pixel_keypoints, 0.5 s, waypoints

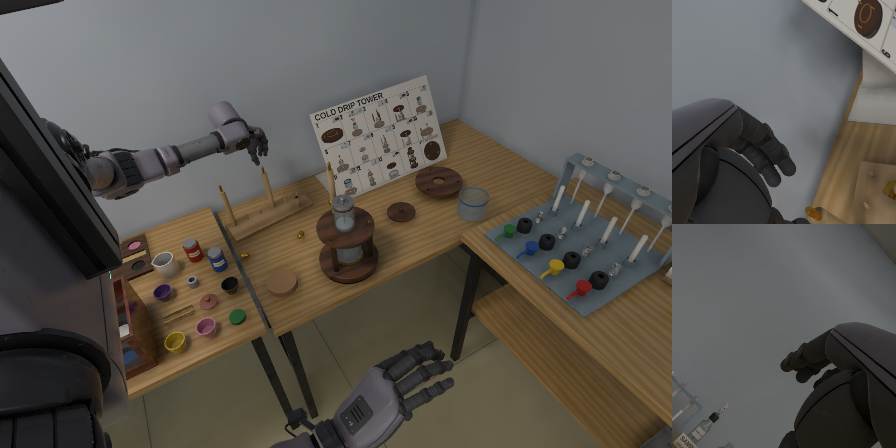R 121 237 588, 84 7 53, 26 -92 -30, 96, tips 15 -12 123, 26 105 124, 5 106 125, -16 106 122, -40 102 103. L -244 -215 1275, 10 72 69, -21 69 -69, 36, tips 15 -21 124, 23 -72 125, 5 -72 125, -11 -40 66, -27 -38 60. Base. Camera 925, -10 -72 -69

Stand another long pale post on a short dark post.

R514756500568782500593689500 L419376536426429537431416530t500493500i500504500m500505500r500500500l500500500 B500500500
